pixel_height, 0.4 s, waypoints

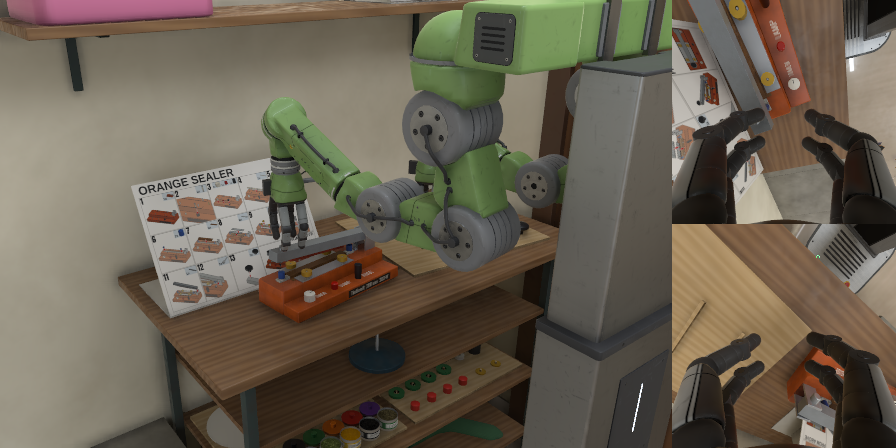R 220 574 1440, -1 100 0, -27 -1 -96, 50, tips 18 -33 147, 18 33 147, -18 33 146, -18 -32 147. L -105 537 1225, 0 100 1, 35 1 -94, 43, tips 19 30 146, 18 -29 147, -18 -30 146, -18 30 147. Base. Camera 716, 0 38 92, 100 1 0

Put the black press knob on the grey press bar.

R460211124500438499501t500500500i500500500m500500500r500499500 L255263167499549500501t500500500i500500500m500500500r500500500 B500500500
